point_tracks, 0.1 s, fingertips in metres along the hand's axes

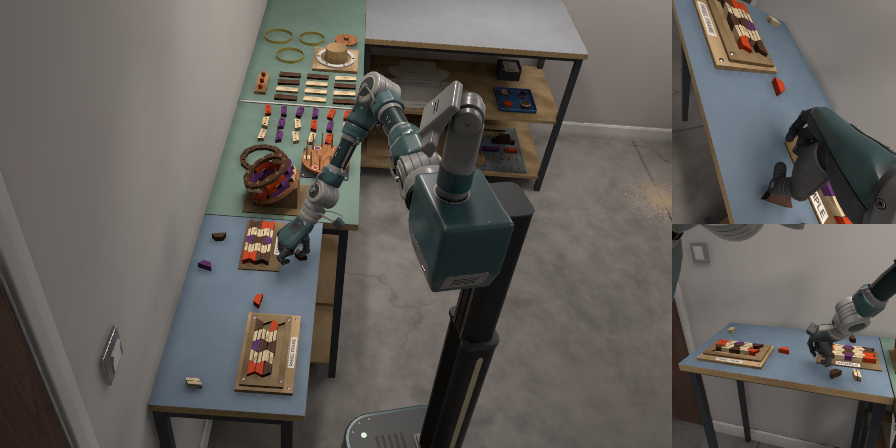R -125 107 1953, -8 74 66, -79 36 -50, 19, tips 17 23 106, 17 71 108, 7 43 74, -10 40 66, -21 39 59. Base. Camera 1433, 5 -74 -67
0: (294.1, 229.4, 1.874)
1: (298.1, 256.8, 1.963)
2: (287.2, 262.0, 1.944)
3 thumb: (0.017, 0.023, 0.106)
4 index: (0.017, 0.071, 0.108)
5 middle: (0.007, 0.043, 0.074)
6 ring: (-0.010, 0.040, 0.066)
7 little: (-0.021, 0.039, 0.059)
base: (0.000, 0.000, 0.000)

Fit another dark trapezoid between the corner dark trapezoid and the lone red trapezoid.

0: (296.4, 226.3, 1.889)
1: (300.2, 253.6, 1.979)
2: (289.7, 259.1, 1.958)
7 little: (-0.021, 0.039, 0.060)
